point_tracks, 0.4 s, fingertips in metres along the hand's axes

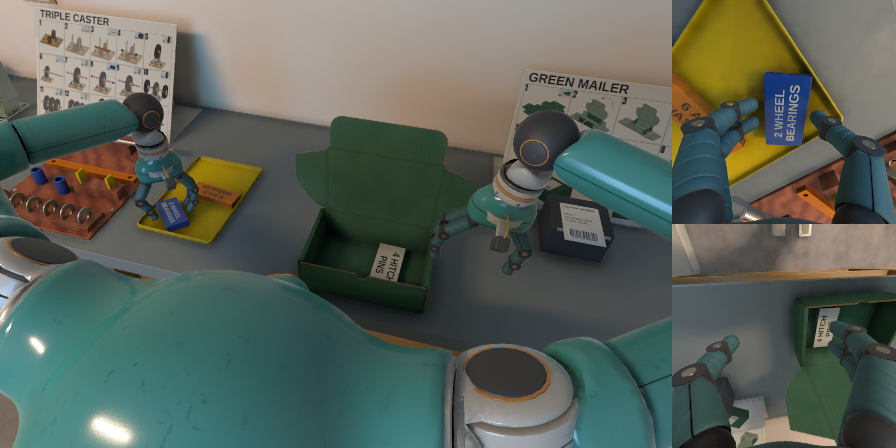R 215 51 715, -14 64 76, -96 -28 6, 100, tips 0 -59 145, 12 58 147, -12 58 146. L -360 -34 992, -2 72 69, -86 34 -39, 58, tips 0 38 146, 12 -36 147, -12 -36 147. Base. Camera 1551, 2 -73 -68
0: (503.7, 204.3, 0.624)
1: (508.6, 266.2, 0.711)
2: (434.3, 244.2, 0.718)
3 thumb: (0.000, -0.059, 0.145)
4 index: (0.012, 0.058, 0.147)
5 middle: (-0.012, 0.058, 0.146)
10: (157.1, 162.5, 0.909)
11: (152.6, 213.2, 0.977)
12: (188.0, 201.6, 1.007)
13 thumb: (0.000, 0.038, 0.146)
14 index: (0.012, -0.036, 0.147)
15 middle: (-0.012, -0.036, 0.147)
base: (0.000, 0.000, 0.000)

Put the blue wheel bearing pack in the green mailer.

0: (503.7, 204.3, 0.624)
1: (508.6, 266.2, 0.711)
2: (434.4, 244.2, 0.718)
3 thumb: (0.000, -0.060, 0.145)
10: (158.3, 166.4, 0.915)
11: (157.3, 215.2, 0.986)
12: (185.6, 205.8, 1.010)
13 thumb: (0.000, 0.030, 0.146)
14 index: (0.012, -0.029, 0.147)
15 middle: (-0.012, -0.029, 0.147)
